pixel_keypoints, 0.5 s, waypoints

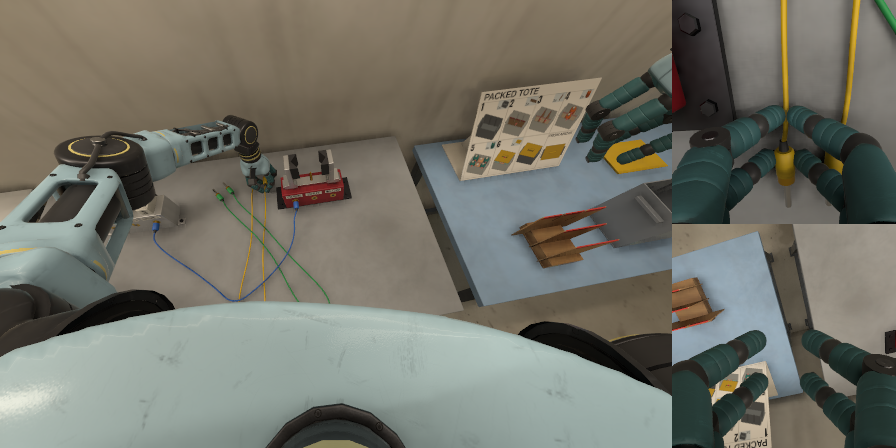R 383 -112 318, 0 43 90, -100 -7 3, 24, tips 19 -20 131, 19 20 131, -19 20 131, -19 -20 131. L -244 -133 776, 1 48 88, -99 10 -4, 0, tips 18 10 132, 19 -7 132, -19 -13 130, -19 15 130. Base. Camera 1508, 0 -43 -90

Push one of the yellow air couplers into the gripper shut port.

R885236500787381500751379500t500501499i500500500m500500500r500500500 L416402494426440495429439495t500468478i500544462m500541470r500459471 B500500500
